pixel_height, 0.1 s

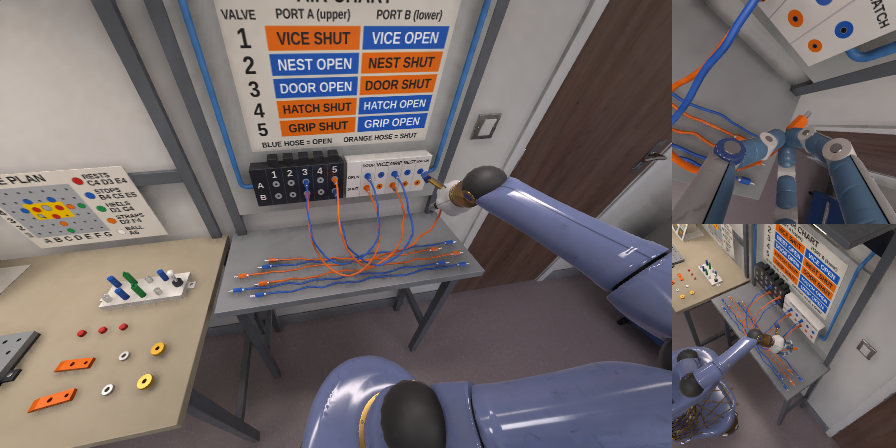R 316 395 546, 15 68 71, 91 -37 16, 1, tips 0 -7 147, 8 5 147, -7 7 148. Base. Head -10 41. Camera 617, 0 66 75, 100 0 0

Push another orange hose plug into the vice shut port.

R432194258500485501499t500511494i499499500m515488489 B500500500
